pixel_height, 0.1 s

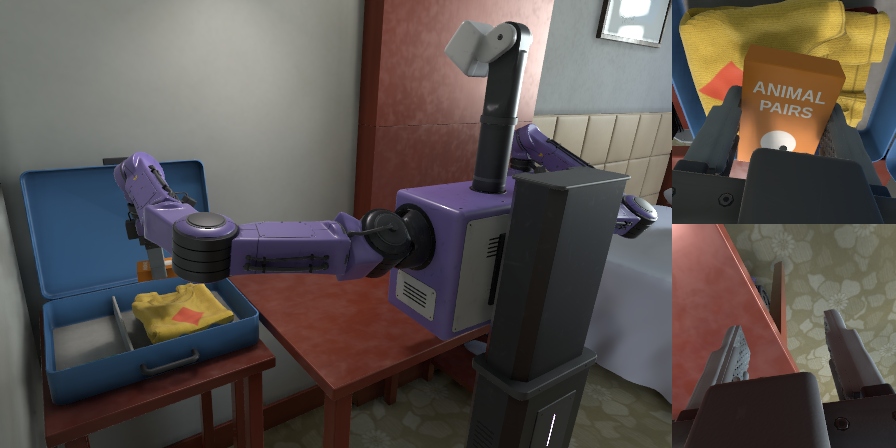R 560 355 1266, 0 100 0, 93 0 37, 60. L -378 409 874, 8 100 4, -40 0 92, 59. Base. Camera 587, 1 32 95, 100 -4 0

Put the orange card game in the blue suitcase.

R513207232 L125274172499489501494 B500500500
